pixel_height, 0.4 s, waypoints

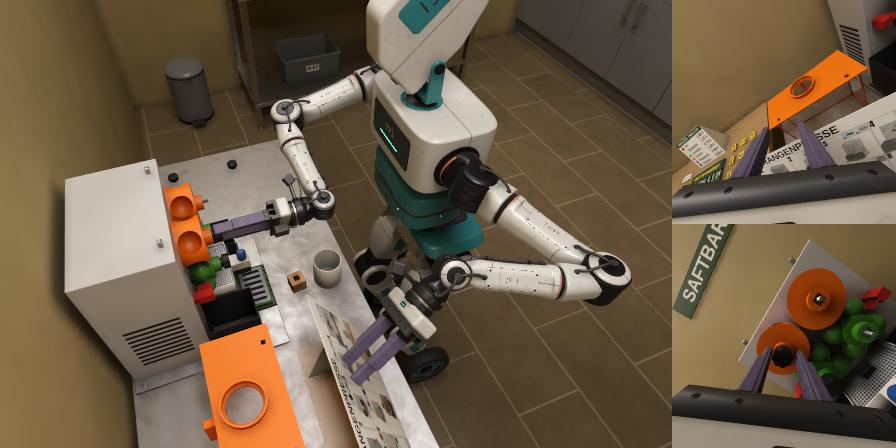R -273 829 701, -93 -1 -36, -16 91 37, 44. L 36 841 376, -71 50 -50, -24 50 83, 52. Base. Camera 1190, 0 75 66, 100 0 0

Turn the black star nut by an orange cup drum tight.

R219232363500500500484 L353366349
